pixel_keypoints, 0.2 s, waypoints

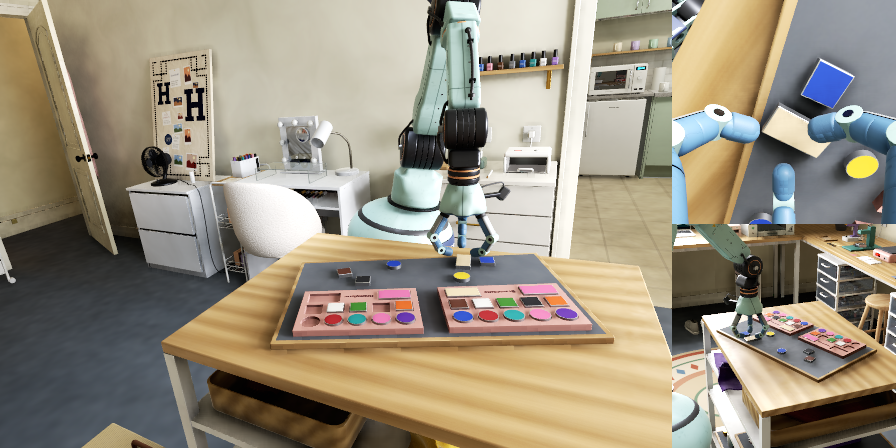R 258 59 844, 8 94 32, -29 33 -90, 40, tips 0 -28 132, 24 13 133, -24 14 133. Base. Camera 384, -9 -94 -33

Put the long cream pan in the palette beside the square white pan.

R625458502625532505624551499t500500500i499500500m500500500 B500500500
